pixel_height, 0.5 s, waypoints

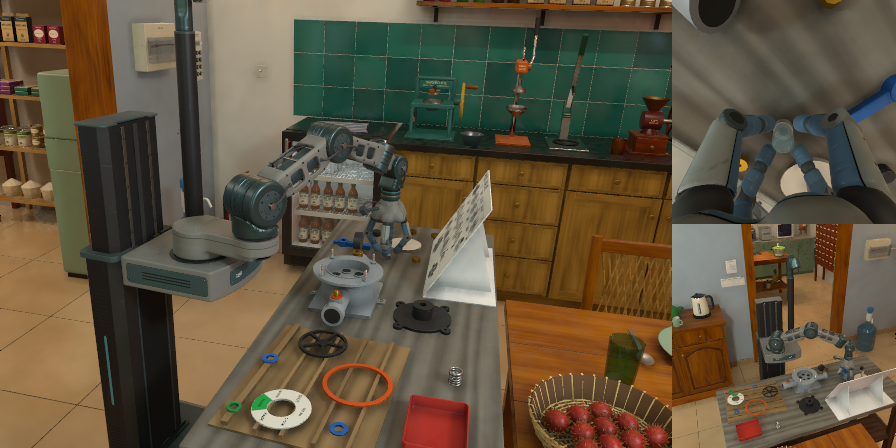R 179 671 1665, 0 100 0, 23 0 97, 40, tips 0 -29 157, 30 0 157, 0 30 157, -30 0 157. Base. Camera 705, 1 34 94, 100 -3 0

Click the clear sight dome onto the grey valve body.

R386247034500500500486t500509500i493500500m500493500r507500500
